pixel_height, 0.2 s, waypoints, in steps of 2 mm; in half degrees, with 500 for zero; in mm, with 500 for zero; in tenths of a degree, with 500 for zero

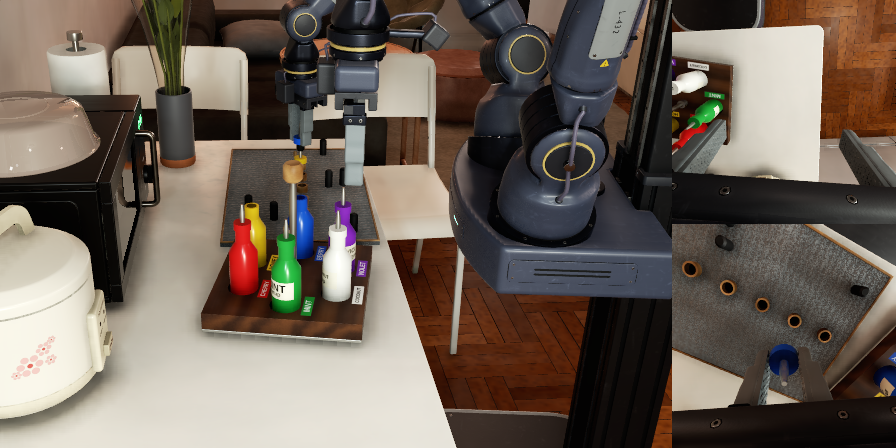R -57 563 1522, 0 100 0, 59 0 -81, 26. L 30 364 925, 0 100 0, -3 0 -100, 110. Base. Camera 1474, 1 44 90, 100 -2 0

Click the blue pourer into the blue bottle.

R300135465499501500474 L354154555500500500500 B500500500
